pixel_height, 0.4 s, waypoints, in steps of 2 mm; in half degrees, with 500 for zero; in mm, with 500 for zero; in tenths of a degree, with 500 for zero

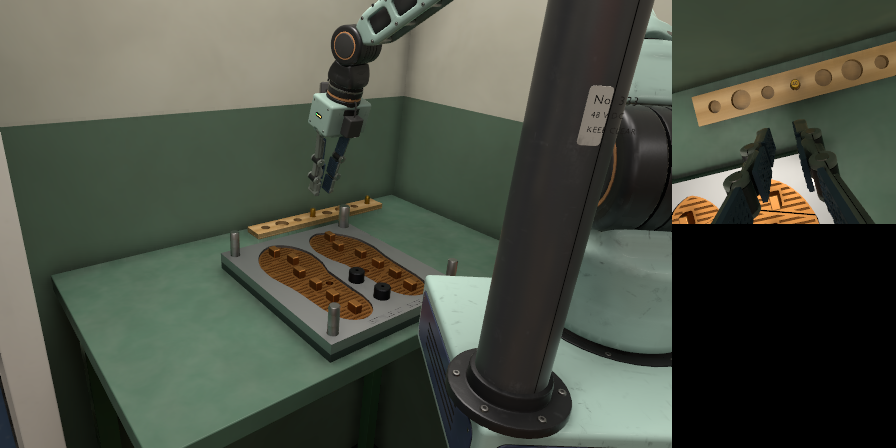R -10 323 963, -17 96 21, 78 0 62, 22. Base. Camera 1284, 2 39 92, 100 -5 0

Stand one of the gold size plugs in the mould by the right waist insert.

R314187465503500501500
